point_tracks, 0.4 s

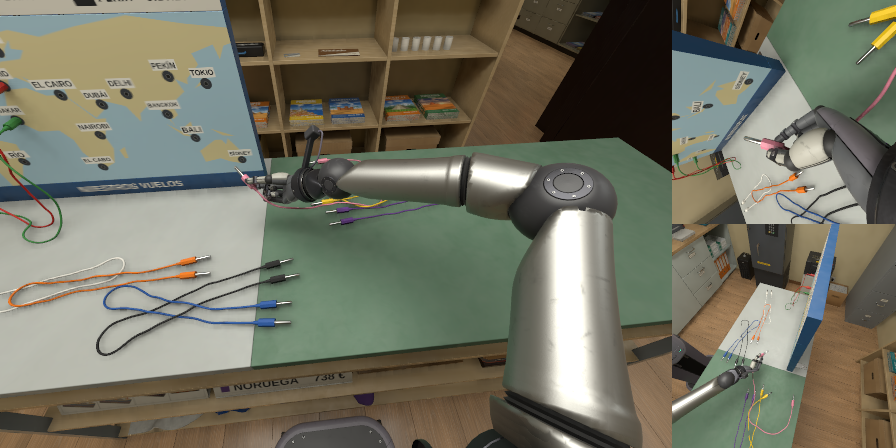R -172 -84 546, -100 -8 -1, -3 20 98, 4, tips 13 27 105, 13 50 106, 6 38 54, -8 35 48. Base. Head -6 49. Camera 489, 0 -66 -75
0: (309.7, 187.3, 0.547)
1: (250.4, 180.4, 0.534)
2: (253.7, 184.6, 0.558)
3: (0.013, 0.027, 0.105)
4: (0.013, 0.050, 0.106)
5: (0.006, 0.038, 0.054)
6: (-0.008, 0.035, 0.048)
base: (0.000, 0.000, 0.000)
head: (-0.100, 0.850)

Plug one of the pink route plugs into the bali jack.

0: (310.4, 187.1, 0.547)
1: (251.4, 180.7, 0.536)
2: (254.1, 184.1, 0.555)
3: (0.014, 0.035, 0.102)
4: (0.015, 0.041, 0.103)
base: (0.000, 0.010, 0.000)
